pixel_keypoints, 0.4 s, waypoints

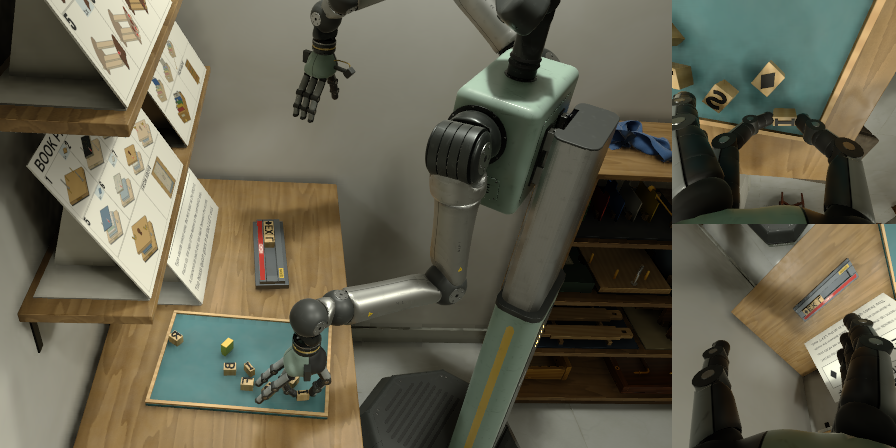R -43 -316 1692, -8 79 61, -54 48 -69, 126, tips 0 -75 145, 23 74 147, 0 74 147, -23 74 147. L -74 371 1430, -8 79 61, 99 -1 14, 23, tips 0 22 144, 23 -96 134, 0 -19 146, -23 -97 134. Base. Camera 1205, 9 -79 -61

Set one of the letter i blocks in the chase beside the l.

R486255500498305500467334500 L467657499471712498457713500t500489496i500511507m500515494r500510507 B500500500
